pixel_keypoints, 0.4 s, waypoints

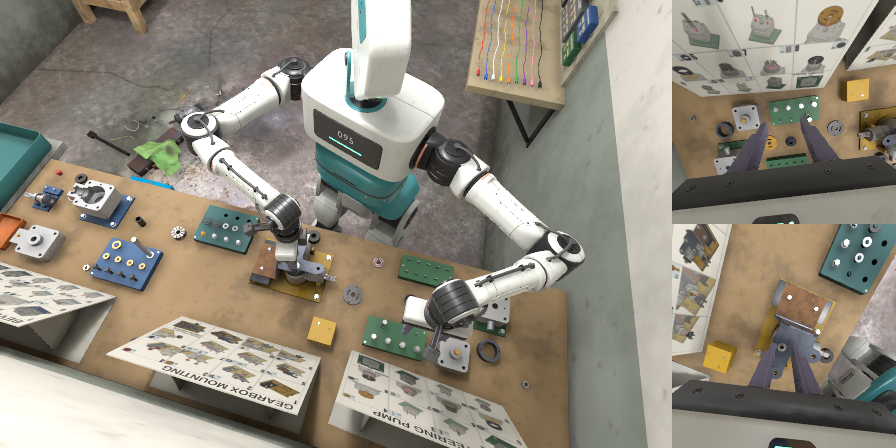R -118 96 1026, -2 47 88, 3 -88 47, 28. L 197 254 864, -2 47 88, -96 -24 11, 60. Base. Camera 1090, 2 -47 -88

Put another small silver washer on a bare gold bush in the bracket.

R406471531411517526417491529 L596643500566654500600668500 B500500500
